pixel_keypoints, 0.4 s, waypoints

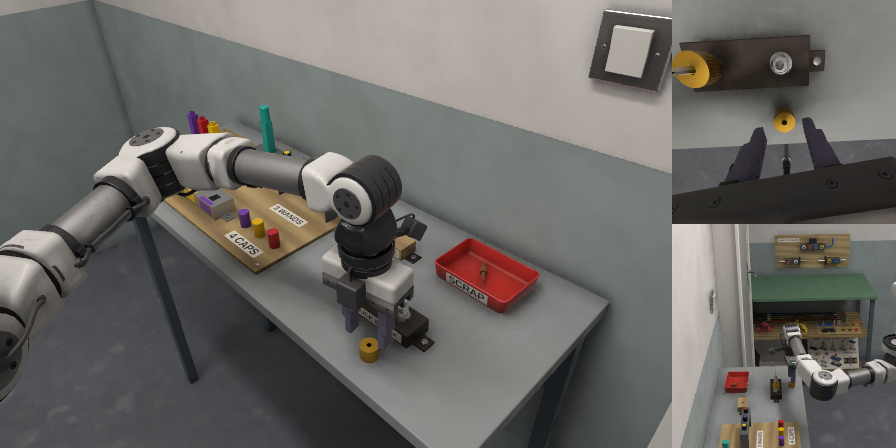R 44 147 688, 5 83 56, 79 31 -53, 44. Base. Camera 566, -5 -82 -57

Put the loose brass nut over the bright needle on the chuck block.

R530587531513669528550698529 B500500500
